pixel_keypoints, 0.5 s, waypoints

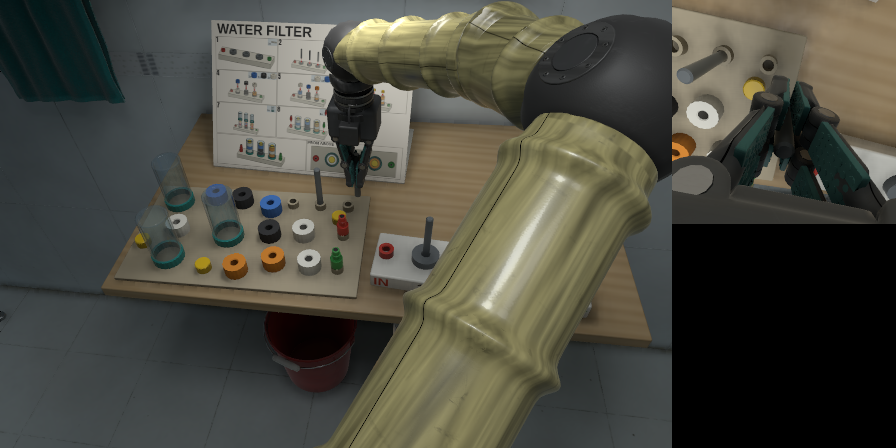R 38 -94 935, 6 70 71, 97 13 -21, 5. Base. Camera 722, -6 -70 -72

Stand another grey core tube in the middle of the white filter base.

R621359344604452360624456358 B500500500
